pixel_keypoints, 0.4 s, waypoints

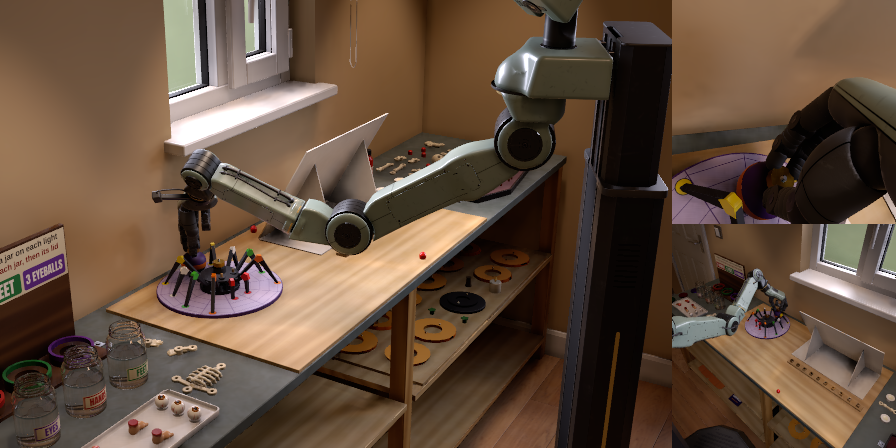R -336 53 2240, 0 93 38, -24 -37 90, 16, tips 19 39 148, 31 72 149, 8 75 150, -14 52 67. Base. Camera 979, 1 -93 -37

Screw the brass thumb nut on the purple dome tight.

R353462501357539499355528502t498499500i500501499m500502500r500500501 B500500500
